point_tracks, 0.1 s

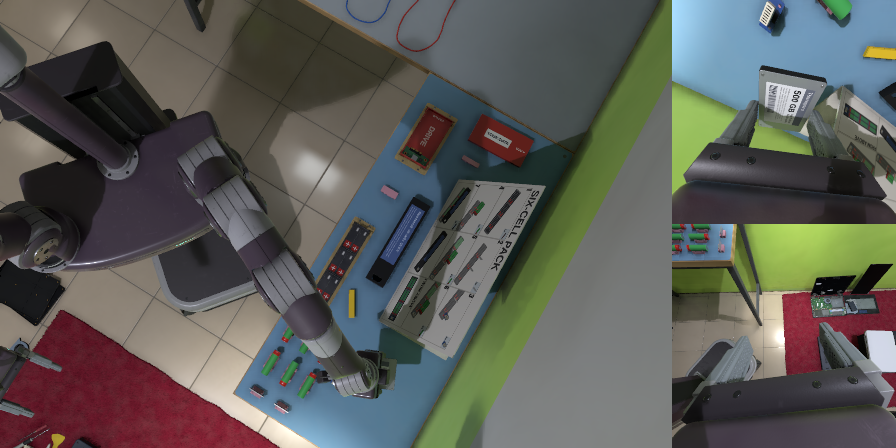R -634 353 1301, 55 51 66, -43 85 -30, 94. L 93 339 1381, 28 20 94, 12 -98 17, 69. Base. Camera 1537, 1 -16 -99
0: (-12.4, 368.2, 1.221)
1: (54.7, 363.3, 1.318)
2: (24.0, 412.8, 1.284)
10: (363.6, 373.7, 1.268)
11: (378.2, 352.0, 1.389)
12: (373.9, 392.0, 1.373)
base: (0.000, 0.000, 0.000)

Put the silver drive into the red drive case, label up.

0: (-12.3, 368.1, 1.221)
1: (54.7, 363.3, 1.318)
2: (24.0, 412.8, 1.284)
10: (358.7, 359.9, 1.246)
11: (374.6, 346.0, 1.365)
12: (363.5, 378.2, 1.353)
